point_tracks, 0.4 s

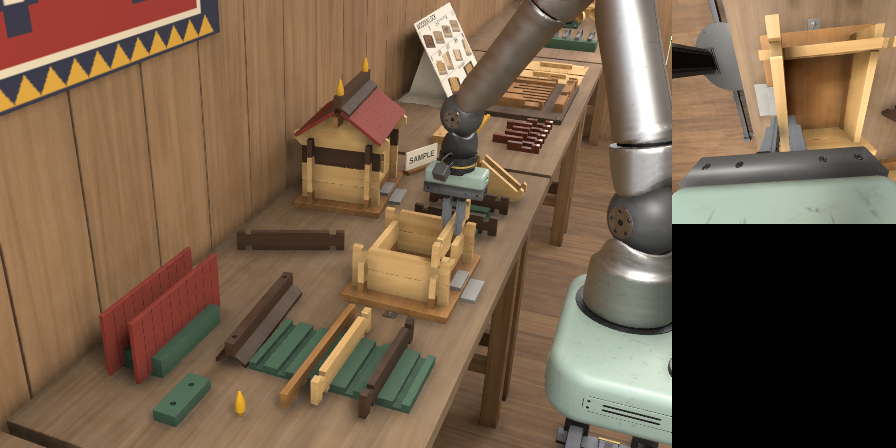R 222 6 1462, -1 90 44, -92 -18 35, 11. Base. Camera 787, 1 -90 -45
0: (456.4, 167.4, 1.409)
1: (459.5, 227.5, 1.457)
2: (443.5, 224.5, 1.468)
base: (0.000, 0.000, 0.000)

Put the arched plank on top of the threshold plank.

0: (455.5, 175.7, 1.416)
1: (455.9, 234.6, 1.466)
2: (445.6, 232.6, 1.473)
